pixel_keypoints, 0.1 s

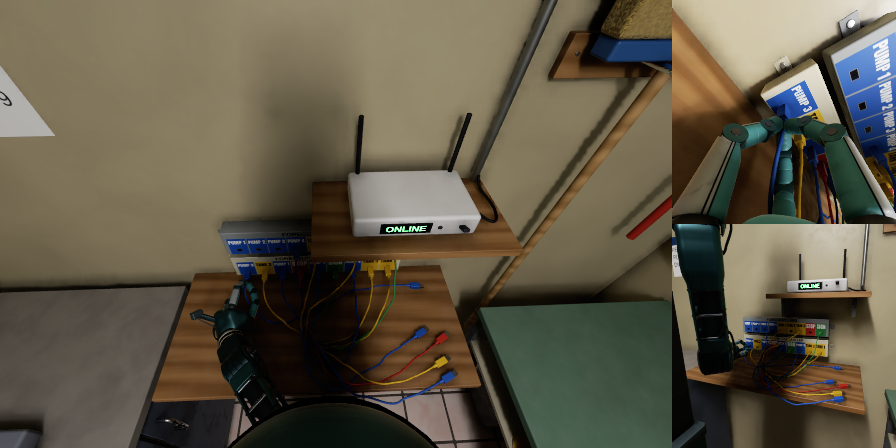R -258 177 821, 4 -66 75, 87 -35 -35, 3, tips 0 -11 153, 8 5 150, -8 5 153. Base. Camera 1678, 0 -68 -73

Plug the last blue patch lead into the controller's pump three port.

R395652494402597500415590489t500488500i511507503m489507500
